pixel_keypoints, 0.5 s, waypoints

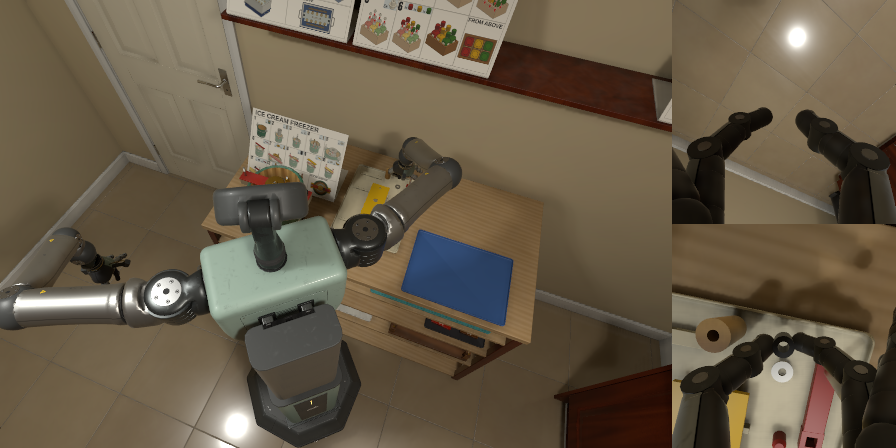R 286 -218 1656, 3 19 98, 100 7 -5, 12, tips 0 -16 144, 23 90 140, 0 14 146, -23 89 140. L -793 210 1344, -4 53 85, 19 84 -51, 19, tips 0 19 145, 23 -102 129, 0 -17 147, -23 -103 129. Base. Camera 1327, 3 -53 -85

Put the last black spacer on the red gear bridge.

R559386454551402456555402458t500507498i500495503m500489496r500496502 L265564500280595498282576502t500500500i500500501m500500500r500499499 B500500500
